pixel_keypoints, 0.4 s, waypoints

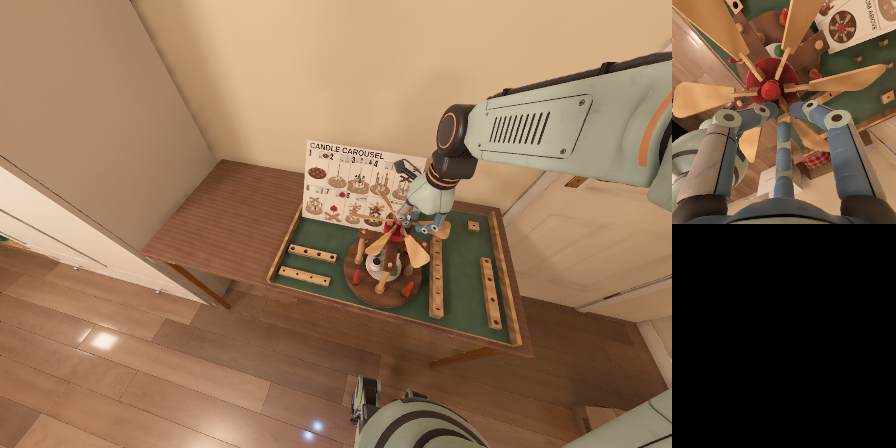R 191 -5 549, -4 53 85, 98 -13 13, 18, tips 0 -17 147, 15 8 146, -15 9 146. Base. Camera 743, 0 -59 -81

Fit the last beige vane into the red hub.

R592446473564497477581494479t500500500i500501500m500500500 B500500500
